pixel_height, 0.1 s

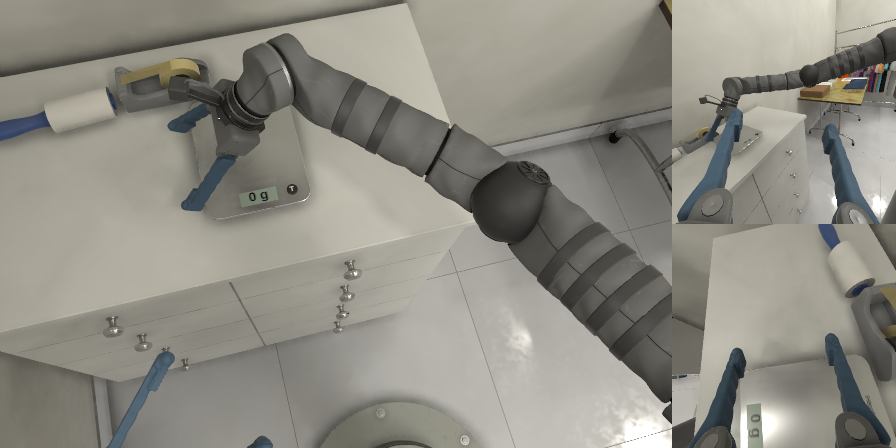R -203 823 393, -62 77 -16, -24 0 97, 124. L -107 644 27, 62 7 78, 73 31 -61, 124. Camera 879, 3 94 34, 100 -4 0

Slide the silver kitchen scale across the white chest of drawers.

R181163045500499500500 L212404234
